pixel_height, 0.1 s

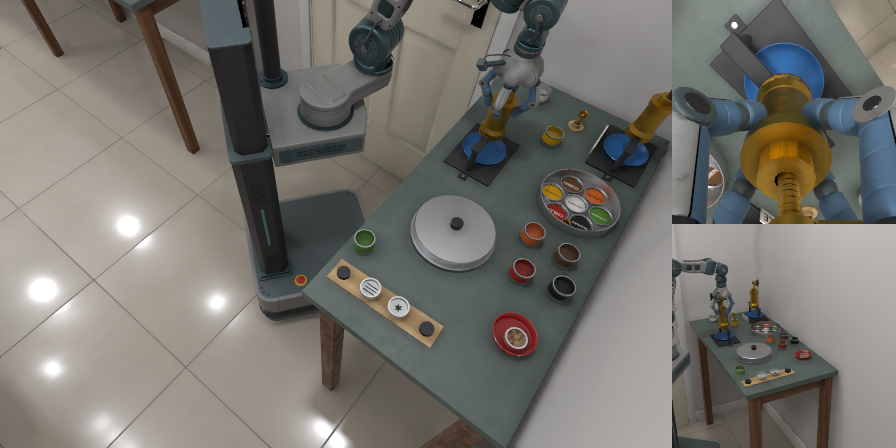R 430 777 854, 0 100 1, 57 -1 82, 46, tips 0 -31 156, 33 0 157, 0 33 157, -32 0 157. Base. Camera 959, 1 84 54, 100 -2 0

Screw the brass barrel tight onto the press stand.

R502104183500558500485t500536479i448500462m500448462r552500461 B500500500
